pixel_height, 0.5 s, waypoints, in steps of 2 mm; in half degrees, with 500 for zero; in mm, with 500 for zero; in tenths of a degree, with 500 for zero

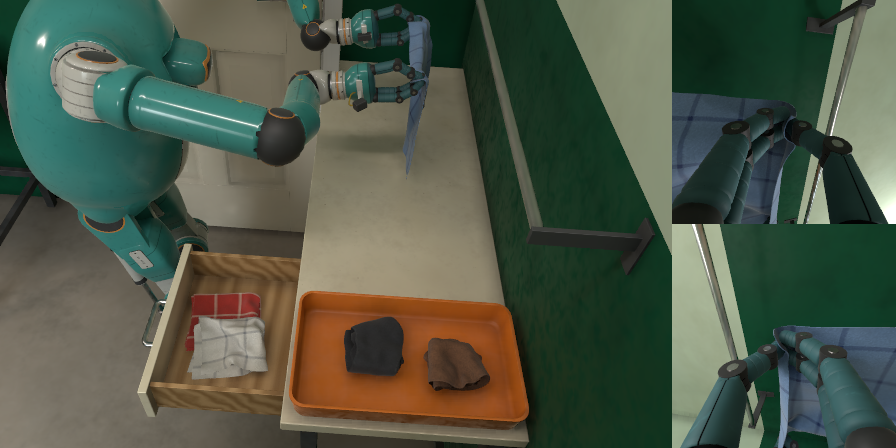R 194 648 1034, 98 -18 -5, 18 98 -1, 0, tips 0 -5 146, 12 3 147, -12 3 146. L 210 637 1249, 98 -20 -6, -20 -98 2, 0, tips 0 6 146, 12 -2 147, -12 -1 147. Base. Camera 1760, 3 72 69, 100 -4 0

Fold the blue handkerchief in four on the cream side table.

R409081557500500512500t500524486i500482491m500483492 L409025562500500512500t500477486i500518491m500519490 B500500500
